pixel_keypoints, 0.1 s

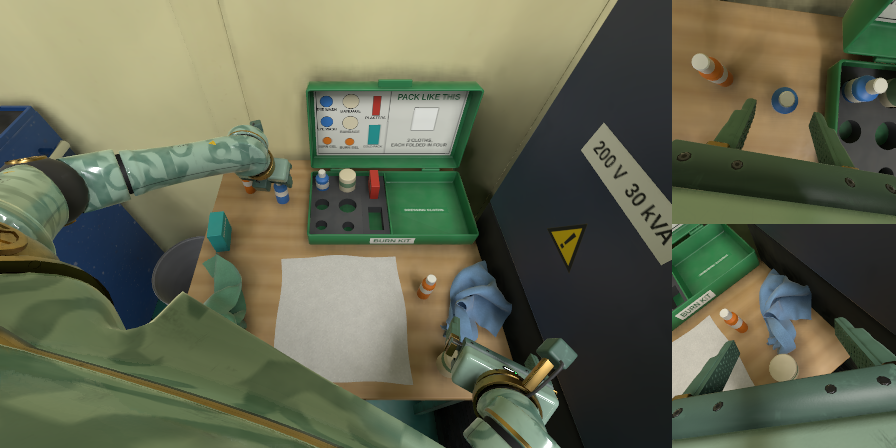R 247 190 484, 36 -14 92, 87 40 -28, 110. L -153 -107 772, 6 13 99, 99 12 -8, 62. Base. Head 29 54. Camera 662, 0 -58 -81

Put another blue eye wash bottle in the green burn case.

R664749500 L427417527 B500500500 E499500
